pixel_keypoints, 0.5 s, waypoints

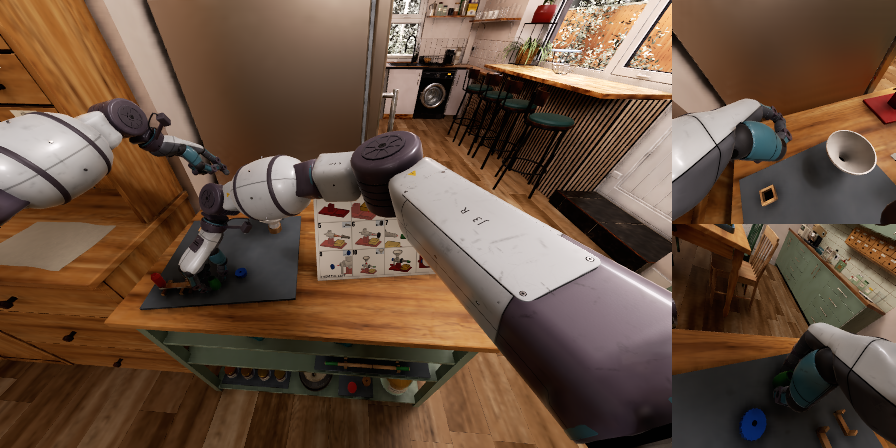R -360 171 659, 0 76 65, -65 49 -58, 11, tips 21 36 153, 24 79 155, 9 54 91. L -409 -139 730, 36 79 49, -1 53 -85, 0, tips 45 -95 117, 41 -136 150, 7 -50 80. Base. Head -10 41. Camera 593, 0 -76 -65

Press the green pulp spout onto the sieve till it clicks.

R361544500380582495374588505t504532489i505468488m500500492 L349383500t500500501i500501500m500500500 B500500500
